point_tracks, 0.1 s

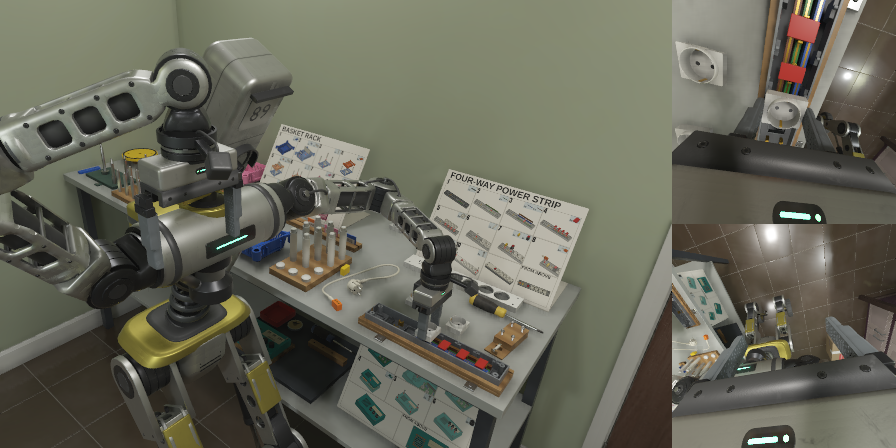R -183 23 649, -5 89 45, -64 31 -70, 110. L 221 249 1180, -4 92 39, -61 29 -74, 52. Base. Camera 793, 5 -89 -45
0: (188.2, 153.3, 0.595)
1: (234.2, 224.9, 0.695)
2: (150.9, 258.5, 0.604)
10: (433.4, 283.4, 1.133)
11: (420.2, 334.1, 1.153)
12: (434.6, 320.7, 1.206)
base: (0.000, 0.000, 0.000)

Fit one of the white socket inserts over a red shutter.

0: (188.5, 153.4, 0.595)
1: (234.4, 224.9, 0.695)
2: (151.2, 258.6, 0.604)
10: (432.0, 284.5, 1.130)
11: (420.5, 333.7, 1.158)
12: (433.1, 321.3, 1.203)
